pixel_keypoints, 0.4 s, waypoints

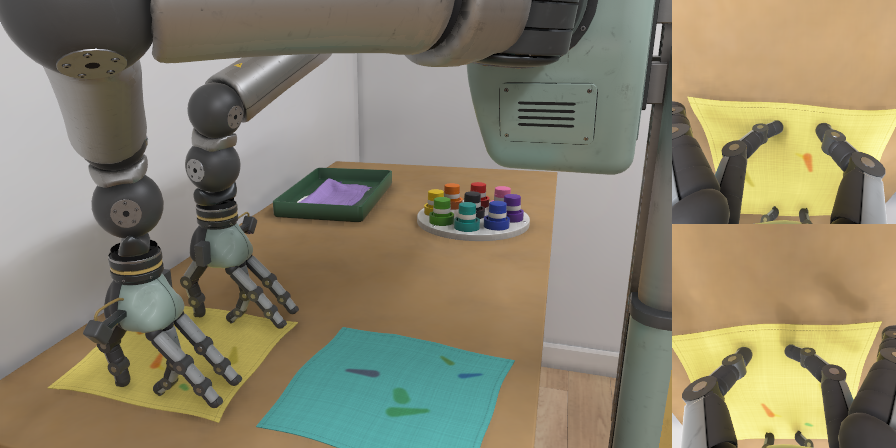R -171 136 927, 2 94 33, 94 10 -32, 38, tips 0 -47 145, 23 102 129, 0 8 146, -23 102 129. L -230 198 753, 2 94 33, -94 -9 32, 38, tips 0 47 145, 23 -103 129, 0 -8 147, -23 -103 129. Base. Camera 443, -4 -94 -33

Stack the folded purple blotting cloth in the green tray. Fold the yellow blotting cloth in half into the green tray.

R383524501373627502408636501t500500500i500501499m500500500r500500500 L306607502297728503339742501t500501500i500500500m500500499r500500500 B500500500
